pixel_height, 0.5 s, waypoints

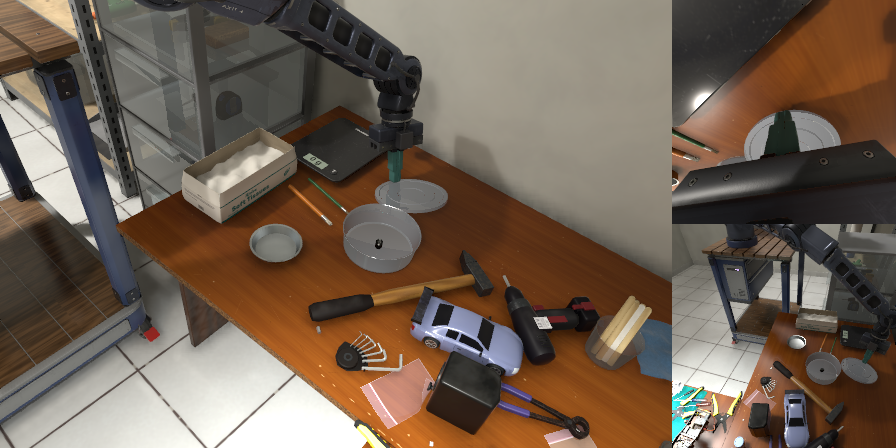R 201 672 858, 13 95 -29, 91 0 41, 0. Camera 692, 7 70 71, 100 -10 0

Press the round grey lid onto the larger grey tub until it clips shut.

R390178010465505485500
